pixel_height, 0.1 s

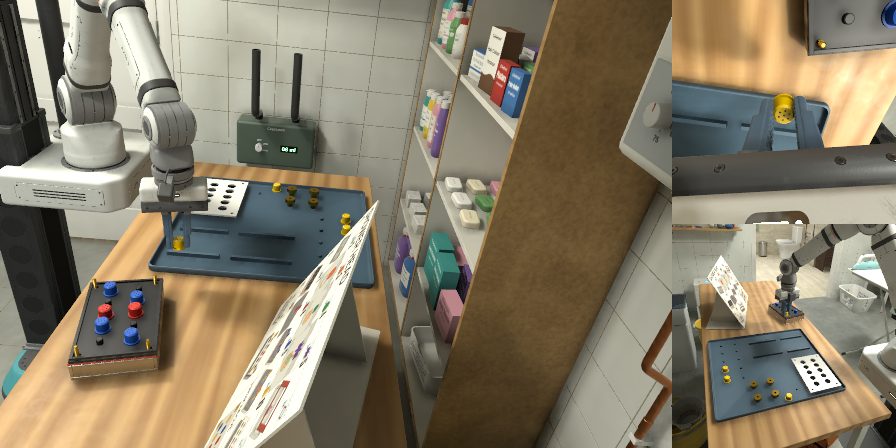R -243 513 776, 0 100 0, -97 0 -24, 18. Base. Camera 614, 5 50 86, 99 -10 0

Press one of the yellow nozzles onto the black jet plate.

R154252100500500501491
